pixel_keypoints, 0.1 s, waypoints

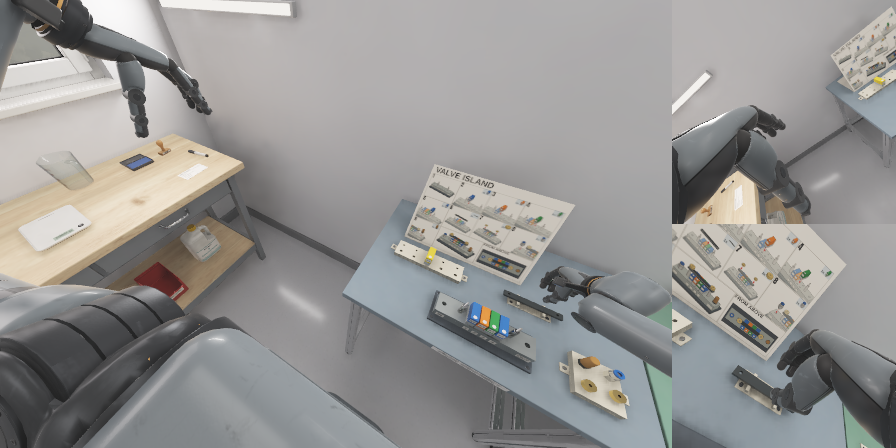R 605 196 638, -1 68 73, 53 -62 58, 28, tips 17 26 123, 26 71 125, 6 70 124, -13 40 66. L -295 -195 408, 0 68 74, -51 63 -58, 96, tips 17 13 122, 29 -106 123, 6 -107 125, -18 -107 121. Base. Camera 720, 0 -68 -73

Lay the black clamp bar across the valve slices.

R740573546707615539707592544t500495501i500502500m500502500r500500501 L294211499 B500500500
